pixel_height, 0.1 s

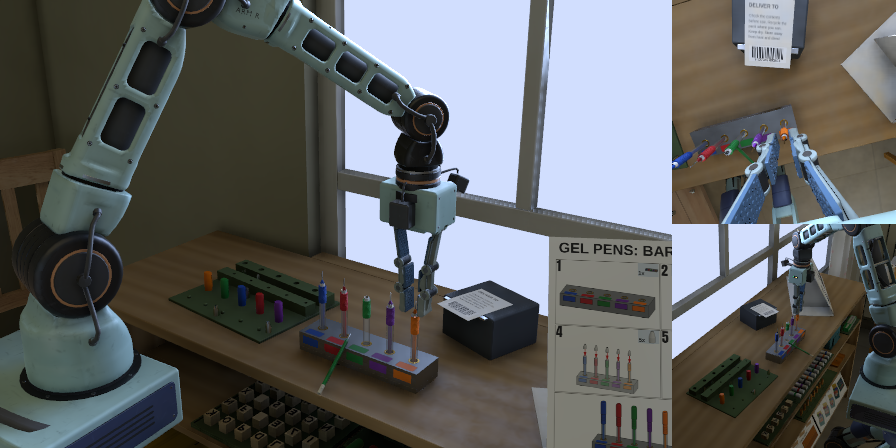R 114 503 1048, 1 100 0, 79 -1 -61, 18. Camera 644, 0 34 94, 100 1 0

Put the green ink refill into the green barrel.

R415294148500500500500
